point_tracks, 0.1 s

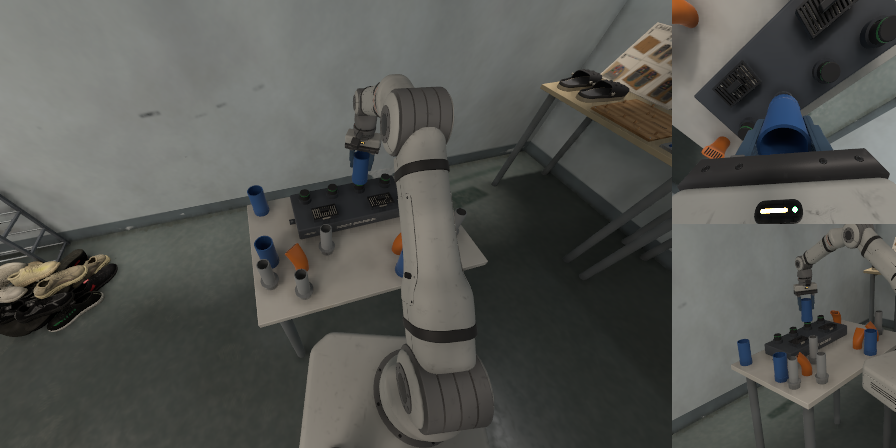R 88 -207 903, 0 62 79, -96 -23 18, 54. Base. Camera 753, 0 -62 -79
0: (363.0, 133.6, 0.809)
1: (370.3, 166.0, 0.897)
2: (349.9, 162.1, 0.910)
base: (0.000, 0.000, 0.000)

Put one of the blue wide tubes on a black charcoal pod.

0: (362.9, 135.2, 0.813)
1: (368.9, 167.1, 0.901)
2: (351.1, 163.7, 0.913)
